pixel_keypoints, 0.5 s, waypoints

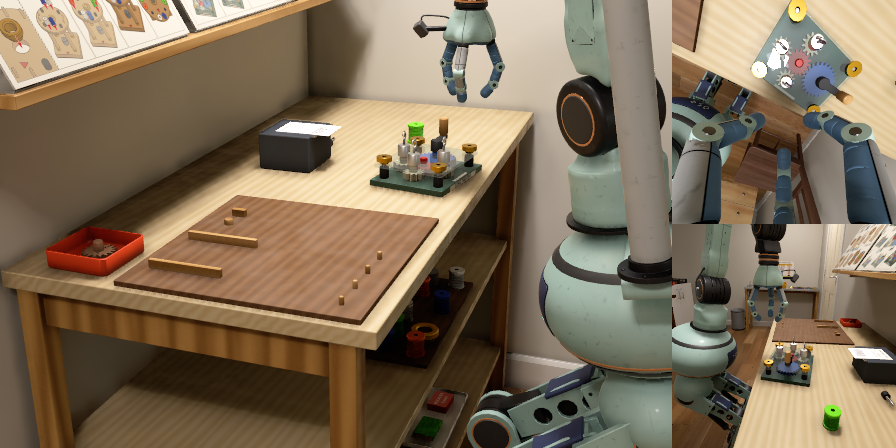R 240 -244 1672, 1 93 37, 39 -34 85, 50, tips 0 -33 146, 29 17 147, -28 16 146. Base. Camera 554, -1 -93 -36

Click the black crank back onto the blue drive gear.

R636196492629300493638289491t500500500i500500500m500500500 B500500500
